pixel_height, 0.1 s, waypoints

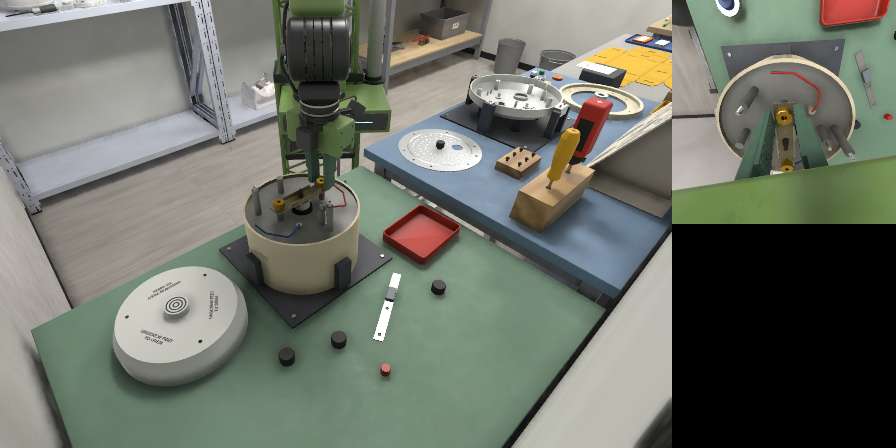R -25 434 613, 0 100 0, 80 0 -60, 26. Base. Camera 585, 0 66 75, 100 0 0

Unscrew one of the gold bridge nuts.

R321183152500541500500 B500500499
